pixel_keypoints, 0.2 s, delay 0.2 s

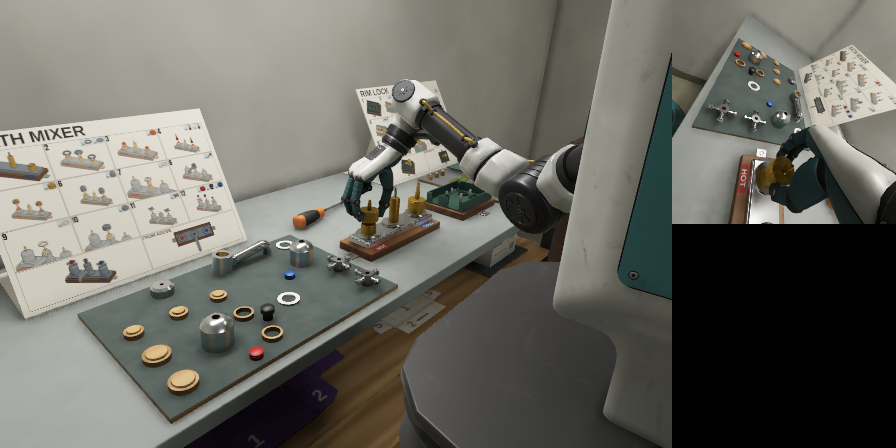R 68 -24 945, -2 92 39, -93 12 -34, 33, tips 15 22 124, 24 70 126, 6 70 125, -10 42 56, -22 42 51. Base. Camera 434, 2 -92 -39

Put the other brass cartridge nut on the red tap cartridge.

R535407506540489503523492509t502518496i499490498m500492498r500500500l500500500 B500500500
